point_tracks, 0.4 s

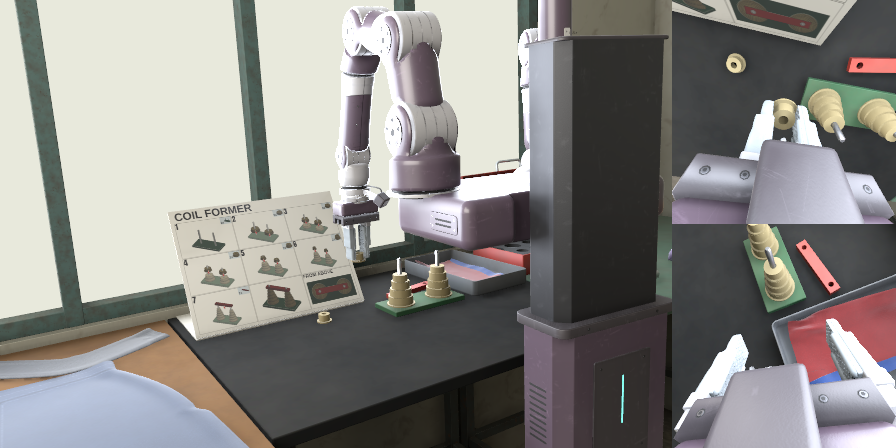R 375 21 1468, -59 80 -8, -30 -13 94, 93. L 50 67 1357, 5 98 19, 87 -14 47, 25. Base. Camera 460, -7 -98 -18
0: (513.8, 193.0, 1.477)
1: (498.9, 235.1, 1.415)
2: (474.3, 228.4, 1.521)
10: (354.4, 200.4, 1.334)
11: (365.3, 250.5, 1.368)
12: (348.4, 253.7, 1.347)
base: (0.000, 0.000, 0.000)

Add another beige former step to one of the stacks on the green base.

0: (514.0, 192.9, 1.477)
1: (499.1, 235.1, 1.415)
2: (474.5, 228.4, 1.521)
10: (383.6, 193.6, 1.341)
11: (389.7, 244.4, 1.369)
12: (382.4, 245.9, 1.359)
